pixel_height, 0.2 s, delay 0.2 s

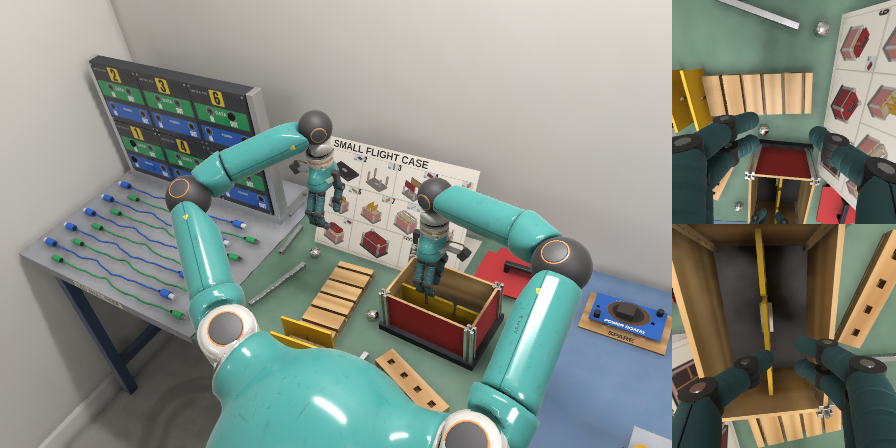R 97 975 905, -5 100 -8, -56 -9 -83, 18, tips 0 -18 145, 12 17 147, -12 17 147. L -121 876 1059, 0 100 -1, 53 1 85, 44, tips 0 31 145, 12 -30 147, -12 -30 147. Base. Camera 1124, -8 65 76, 99 12 0

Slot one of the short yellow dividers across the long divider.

R386292164500495500501t500499500i500500500m500500500 L328213248500500500501t500500500i500500500m500500500
